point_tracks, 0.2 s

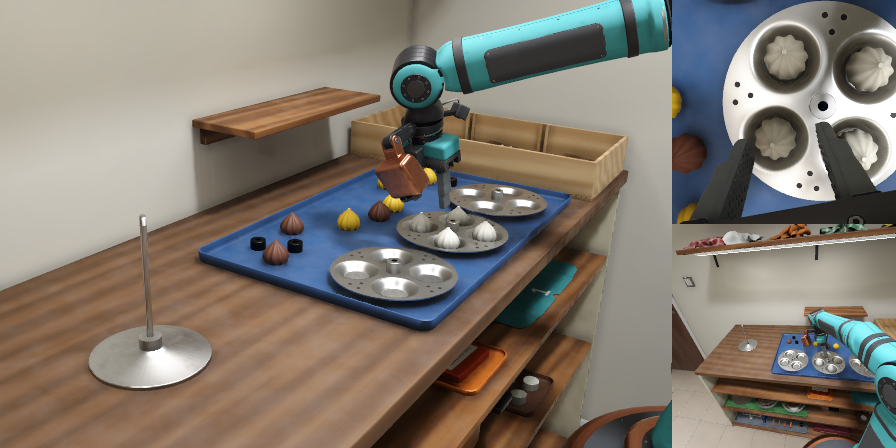R 165 -48 1312, 15 83 53, 74 26 -62, 50. Camera 492, 3 -93 -35
0: (422.8, 134.3, 1.248)
1: (413.0, 190.8, 1.334)
2: (445.7, 200.2, 1.291)

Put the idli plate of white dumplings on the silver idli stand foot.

0: (431.3, 134.1, 1.243)
1: (427.2, 189.8, 1.331)
2: (456.2, 200.6, 1.280)
